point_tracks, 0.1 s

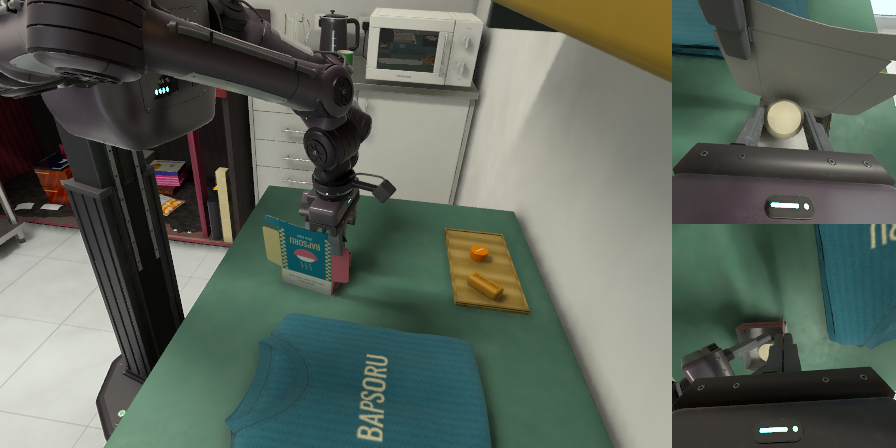R 3 41 750, 5 78 62, -37 59 -72, 0. L -31 62 837, -18 98 -13, -97 -15 17, 51. Base. Camera 568, 4 -84 -53
0: (333.5, 190.4, 0.675)
1: (338.8, 242.4, 0.757)
2: (334.7, 249.4, 0.742)
10: (330.0, 196.1, 0.852)
11: (302.4, 251.1, 0.843)
12: (336.6, 257.0, 0.831)
base: (0.000, 0.000, 0.000)

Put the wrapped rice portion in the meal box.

0: (333.6, 190.5, 0.675)
1: (338.8, 242.5, 0.757)
2: (334.7, 249.5, 0.742)
10: (329.7, 199.8, 0.857)
11: (303.4, 254.9, 0.847)
12: (336.3, 260.2, 0.836)
